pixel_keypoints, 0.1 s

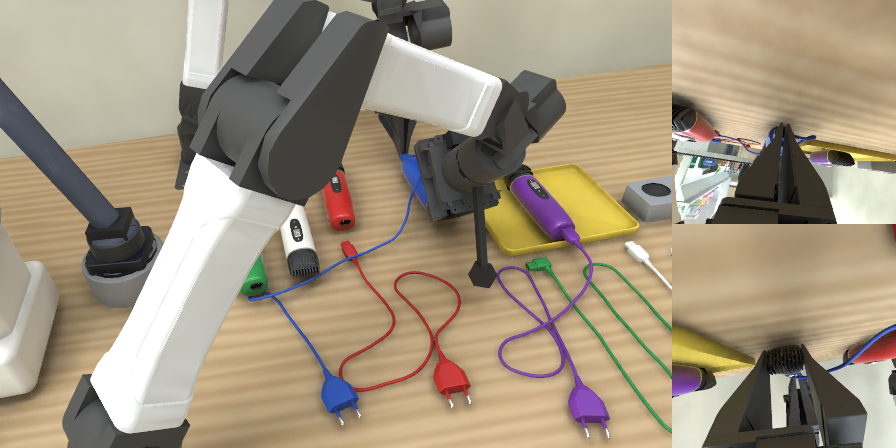R 154 -13 745, -15 12 98, -97 19 -17, 38. L 109 -121 875, 19 98 -3, 97 -18 16, 4. Camera 1266, -5 -77 -63

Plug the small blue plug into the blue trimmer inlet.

R643463500624480499592490501 L551283500574387501557391499
